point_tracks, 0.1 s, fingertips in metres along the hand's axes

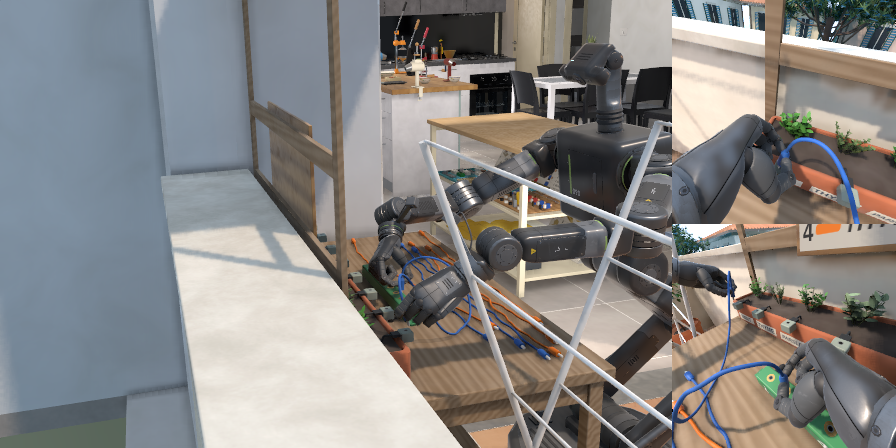R 157 149 1729, 45 84 -32, -77 19 -60, 3, tips 17 34 106, 18 58 108, 7 46 62, -10 43 55, -22 43 50. L 130 176 1411, -51 61 61, 64 -21 74, 2, tips 19 -34 106, 18 -57 108, 7 -45 63, -10 -43 56, -22 -41 51. Base. Camera 685, -4 -96 -27
0: (377.6, 243.0, 1.767)
1: (404.9, 284.7, 1.736)
2: (397.9, 287.0, 1.723)
3 thumb: (0.017, 0.034, 0.106)
4 index: (0.018, 0.058, 0.108)
5 middle: (0.007, 0.046, 0.062)
6 ring: (-0.010, 0.043, 0.055)
7 little: (-0.022, 0.043, 0.050)
10: (439.3, 278.9, 1.338)
11: (405.7, 312.3, 1.419)
12: (399.1, 315.8, 1.402)
13 thumb: (0.019, -0.034, 0.106)
14 index: (0.018, -0.057, 0.108)
15 middle: (0.007, -0.045, 0.063)
16 ring: (-0.010, -0.043, 0.056)
17 little: (-0.022, -0.041, 0.051)
base: (0.000, 0.000, 0.000)

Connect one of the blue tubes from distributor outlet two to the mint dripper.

0: (377.8, 242.6, 1.768)
1: (404.6, 284.4, 1.736)
2: (398.5, 286.4, 1.724)
3 thumb: (0.018, 0.044, 0.101)
4 index: (0.020, 0.048, 0.102)
5 middle: (0.007, 0.045, 0.062)
6 ring: (-0.010, 0.044, 0.055)
7 little: (-0.022, 0.042, 0.050)
10: (439.3, 278.5, 1.339)
11: (405.4, 312.0, 1.420)
12: (399.4, 315.2, 1.405)
13 thumb: (0.020, -0.044, 0.101)
14 index: (0.020, -0.047, 0.102)
16 ring: (-0.011, -0.043, 0.056)
17 little: (-0.021, -0.041, 0.051)
